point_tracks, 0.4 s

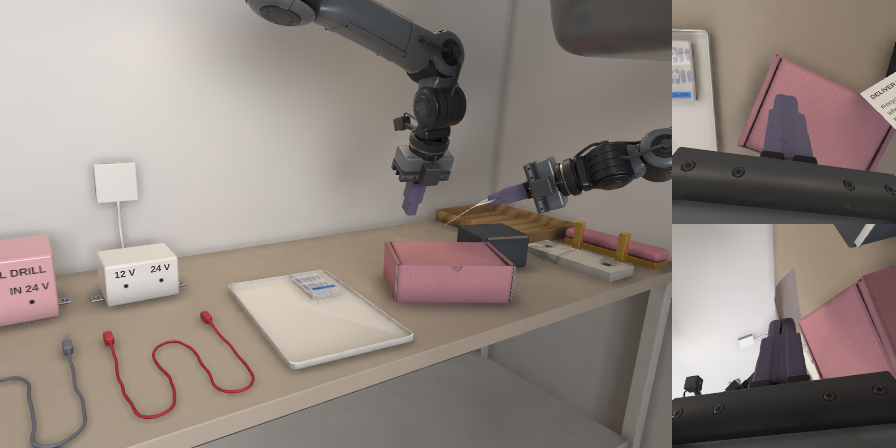R 319 -51 1008, -79 25 56, 32 94 4, 0. L 142 -34 968, -14 78 61, 96 -5 29, 0. Base. Camera 380, 3 -97 -26
0: (557.5, 180.0, 0.941)
1: (493.5, 192.8, 1.008)
2: (496.6, 202.5, 1.009)
10: (424.8, 151.1, 0.895)
11: (413.8, 205.1, 0.971)
12: (404.2, 205.5, 0.966)
base: (0.000, 0.000, 0.000)

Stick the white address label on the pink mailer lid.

0: (527.3, 185.4, 0.961)
1: (465.9, 205.7, 0.973)
2: (469.7, 215.4, 0.978)
10: (424.6, 151.0, 0.895)
11: (413.7, 205.0, 0.971)
12: (403.9, 205.4, 0.965)
